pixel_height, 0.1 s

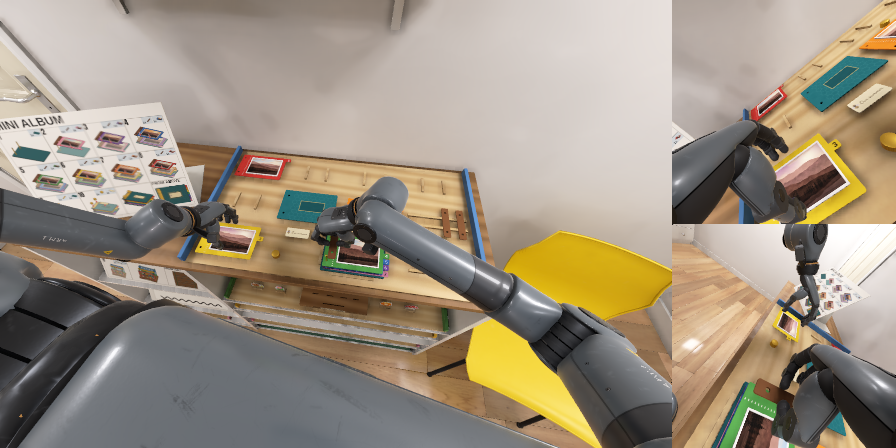R -7 566 320, 1 100 0, -95 1 31, 6, tips 17 29 108, 25 59 109, 6 44 64, -13 42 57. L -301 585 366, 0 100 0, -13 0 -99, 67, tips 17 -5 124, 27 -89 125, 6 -88 125, -16 -88 121. Base. Head 19 56. Camera 645, 0 83 56, 100 0 0

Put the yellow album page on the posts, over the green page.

R327243071501500500494t501509497i499492496m500500500r500500500 L225231060500500500501t500500500i500500500m500500500r500500500 E501500
